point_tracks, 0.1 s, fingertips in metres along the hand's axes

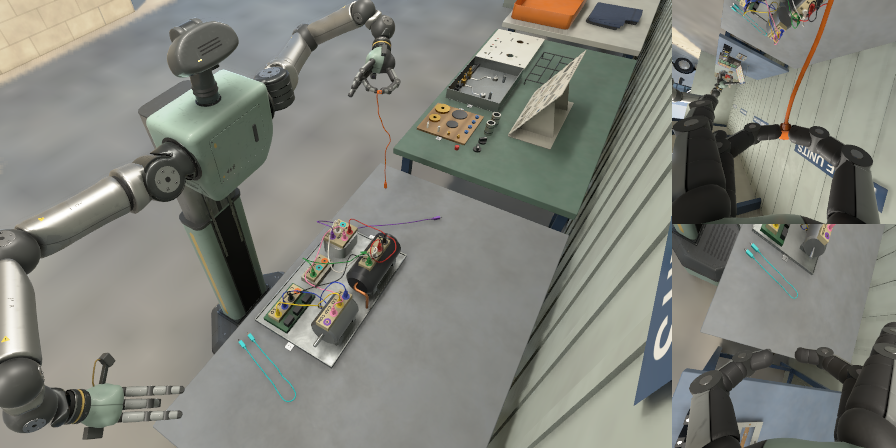R -396 382 915, 52 30 80, 85 -23 -47, 22, tips 0 -20 129, 23 103 129, 0 19 131, -23 102 129. L 128 -397 1299, -9 96 -27, 99 12 9, 6, tips 0 14 128, 23 -81 144, 0 -10 131, -23 -78 145. Base. Camera 1247, -4 -66 -75
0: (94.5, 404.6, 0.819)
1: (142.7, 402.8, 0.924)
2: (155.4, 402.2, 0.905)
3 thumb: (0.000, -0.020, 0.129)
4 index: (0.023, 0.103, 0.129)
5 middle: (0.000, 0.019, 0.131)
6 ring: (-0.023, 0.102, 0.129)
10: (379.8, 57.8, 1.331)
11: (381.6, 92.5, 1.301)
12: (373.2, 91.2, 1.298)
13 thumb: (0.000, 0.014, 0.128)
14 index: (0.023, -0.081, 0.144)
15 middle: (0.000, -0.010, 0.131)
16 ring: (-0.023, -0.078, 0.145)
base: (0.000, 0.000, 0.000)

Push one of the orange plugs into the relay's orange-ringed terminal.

6 ring: (-0.023, 0.103, 0.129)
10: (379.8, 57.9, 1.331)
11: (380.6, 92.4, 1.300)
12: (374.1, 91.4, 1.298)
13 thumb: (0.000, 0.008, 0.125)
14 index: (0.023, -0.079, 0.145)
15 middle: (0.000, 0.001, 0.125)
16 ring: (-0.023, -0.076, 0.146)
